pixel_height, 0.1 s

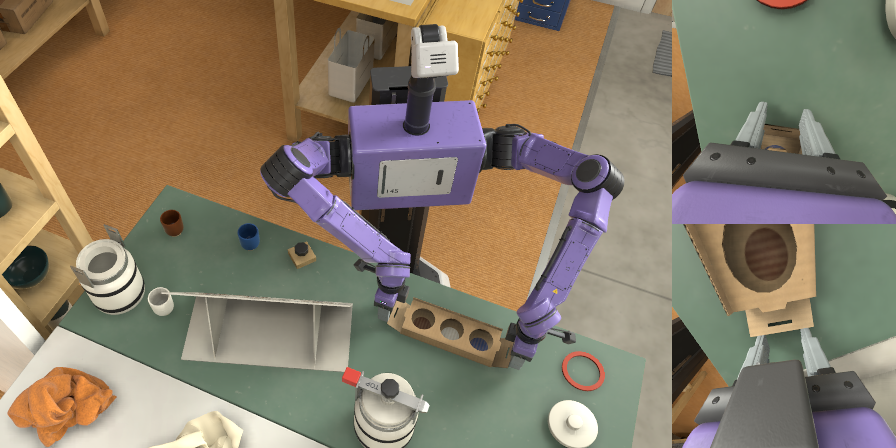R 127 1456 791, 0 100 0, -39 0 -92, 47. L 445 1457 660, 1 100 0, -39 0 -92, 47. Base. Camera 1485, 0 81 59, 100 0 0

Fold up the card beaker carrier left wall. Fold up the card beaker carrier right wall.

R390306040500500499499 L514350039500500501499 B500500500
